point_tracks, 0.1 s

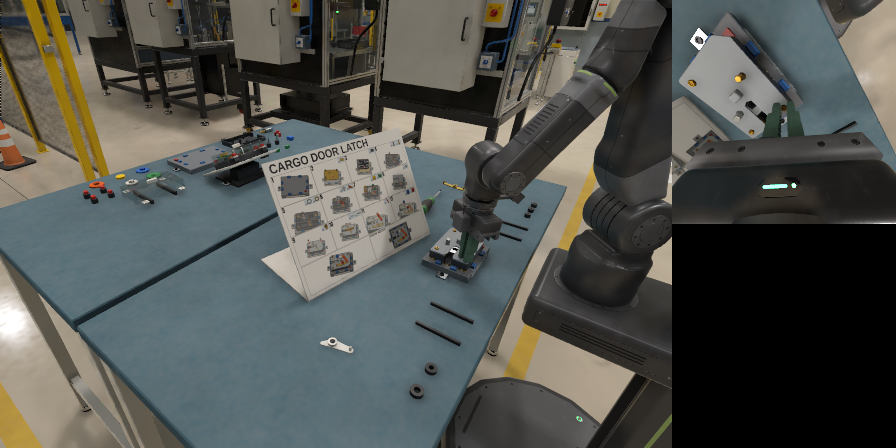R 298 71 855, -2 86 51, 31 49 -81, 8. Base. Camera 553, 2 -86 -52
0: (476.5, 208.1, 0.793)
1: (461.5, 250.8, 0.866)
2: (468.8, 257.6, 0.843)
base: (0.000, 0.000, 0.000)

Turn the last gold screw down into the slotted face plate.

0: (476.6, 208.3, 0.793)
1: (459.8, 249.1, 0.872)
2: (471.0, 259.7, 0.837)
